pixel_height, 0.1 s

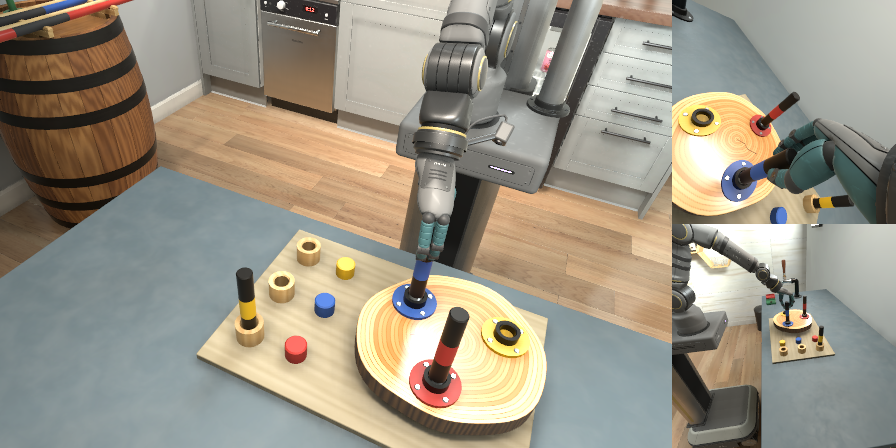R 143 406 447, 0 100 0, -25 0 -97, 14, tips 12 26 104, 20 53 105, 6 53 105. Base. Camera 577, 4 64 76, 100 -6 0

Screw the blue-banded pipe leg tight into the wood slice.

R428244171500548500486t502513496i499494499m499492496 B500500500
